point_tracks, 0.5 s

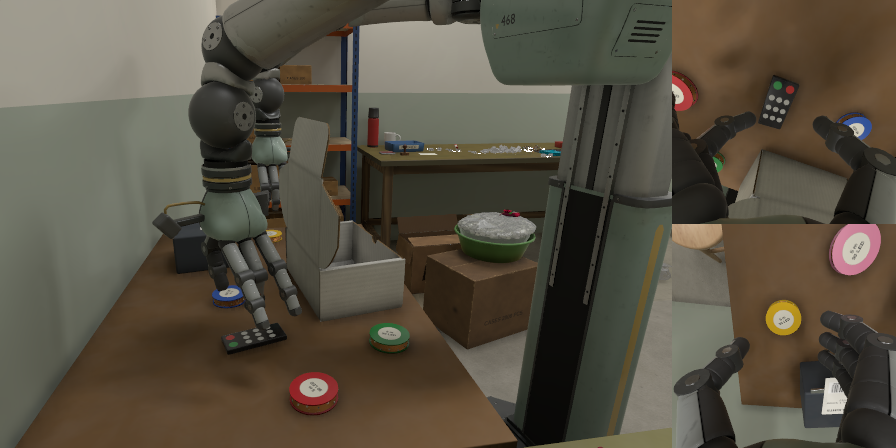R -150 -55 981, 0 95 31, 33 29 -90, 72, tips 0 -46 145, 23 44 146, 0 44 146, -23 44 146. L -135 93 574, 0 95 31, -67 -23 70, 57, tips 0 39 139, 23 -101 130, 0 -36 140, -23 -101 130. Base. Camera 340, 1 -95 -30
0: (267.7, 146.7, 0.944)
1: (266.2, 194.4, 1.023)
2: (274.1, 204.0, 0.940)
3: (0.000, -0.046, 0.145)
4: (0.023, 0.044, 0.146)
5: (0.000, 0.044, 0.146)
6: (-0.023, 0.044, 0.146)
10: (228.6, 206.5, 0.537)
11: (221.2, 282.8, 0.601)
12: (250.1, 302.4, 0.547)
13: (0.000, 0.039, 0.139)
14: (0.023, -0.101, 0.130)
15: (0.000, -0.036, 0.140)
16: (-0.023, -0.101, 0.130)
base: (0.000, 0.000, 0.000)

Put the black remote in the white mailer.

0: (267.6, 146.7, 0.944)
1: (266.2, 194.4, 1.023)
2: (274.1, 204.0, 0.940)
10: (223.1, 216.0, 0.516)
11: (199.7, 304.6, 0.551)
12: (261.0, 304.0, 0.553)
13: (0.000, 0.039, 0.137)
14: (0.023, -0.103, 0.129)
15: (0.000, -0.038, 0.139)
16: (-0.023, -0.103, 0.129)
